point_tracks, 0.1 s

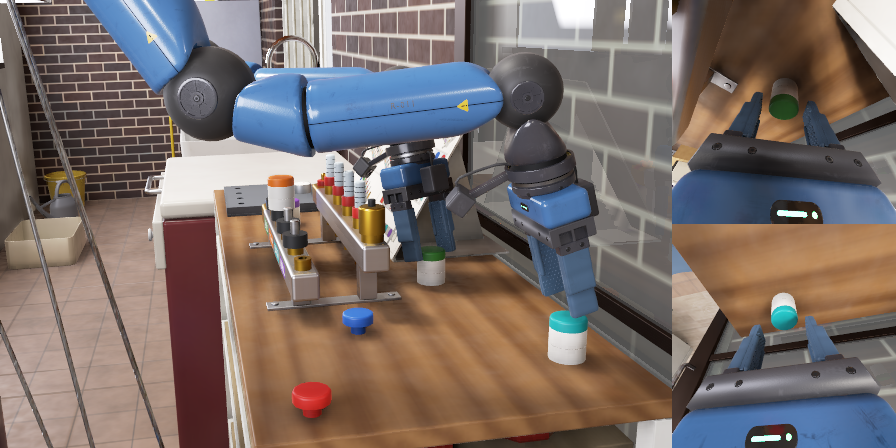R 248 73 835, 28 92 29, -18 -25 95, 58. L 133 34 1107, 19 98 5, 76 -18 63, 58. Base. Camera 1261, -2 -97 -25
0: (543.8, 187.1, 0.801)
1: (583.8, 303.7, 0.798)
2: (550.3, 279.8, 0.872)
10: (412.5, 164.0, 1.102)
11: (446.8, 241.8, 1.132)
12: (409.2, 252.7, 1.083)
base: (0.000, 0.000, 0.000)

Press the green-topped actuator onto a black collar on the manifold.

0: (544.0, 187.3, 0.801)
1: (583.9, 303.9, 0.798)
2: (550.5, 280.0, 0.872)
10: (413.4, 172.5, 1.104)
11: (437.6, 252.8, 1.122)
12: (419.3, 258.2, 1.098)
